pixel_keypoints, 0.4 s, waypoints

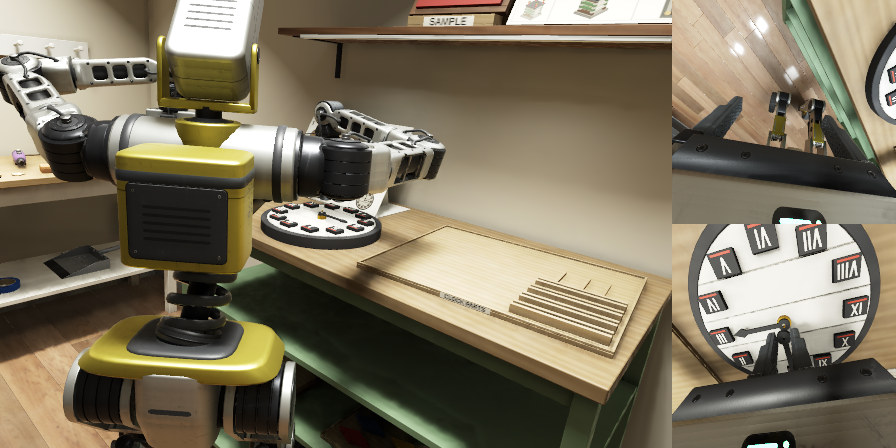R -32 -77 1257, -8 95 29, -73 -25 64, 19. L -375 -142 1113, -8 95 29, 100 8 2, 110. Base. Camera 388, 8 -95 -29

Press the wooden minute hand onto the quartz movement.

R489404507488472512484469502 L338329500 B500500500
